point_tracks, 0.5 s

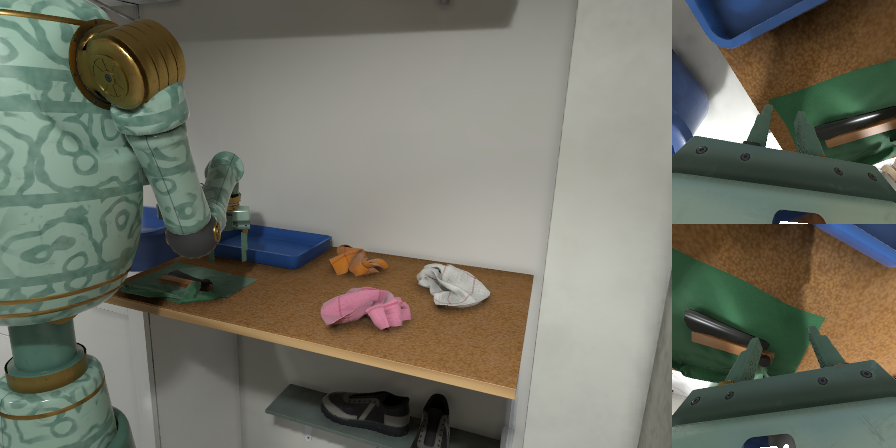R -262 79 1193, -2 97 26, 99 -3 16, 66. L -418 56 1303, -1 97 25, 48 23 -85, 32. Base. Camera 440, 1 -97 -25
0: (224.9, 207.3, 1.162)
1: (208.9, 256.2, 1.186)
2: (245.0, 254.8, 1.200)
10: (173.8, 199.7, 1.273)
11: (179.4, 246.6, 1.281)
12: (175.3, 241.5, 1.326)
base: (0.000, 0.000, 0.000)

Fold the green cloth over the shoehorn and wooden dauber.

0: (233.2, 211.3, 1.170)
1: (218.2, 258.0, 1.207)
2: (252.0, 260.2, 1.195)
10: (175.3, 203.8, 1.275)
11: (183.6, 250.1, 1.287)
12: (173.7, 245.9, 1.322)
